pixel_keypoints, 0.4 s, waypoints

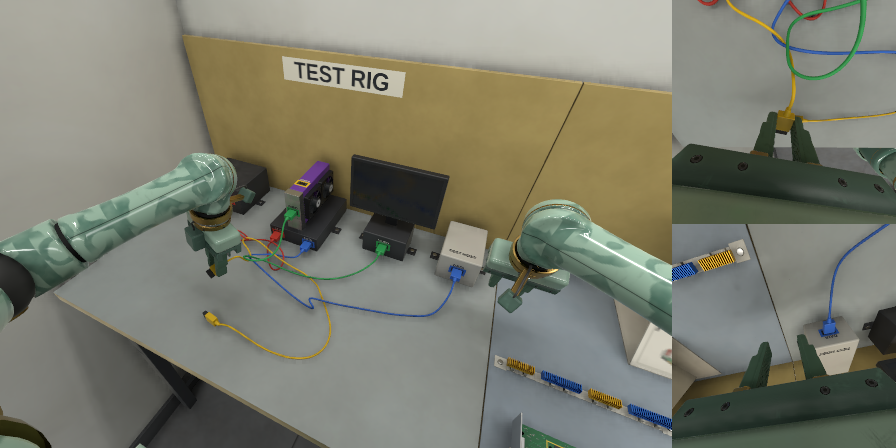R 321 114 600, 15 49 86, -90 -29 32, 36. L -239 83 642, -17 75 64, 69 56 -47, 20. Base. Head 25 41. Camera 598, 0 -75 -66

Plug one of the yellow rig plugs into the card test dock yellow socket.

R692552500 L379451448407498517399492495 B500500500
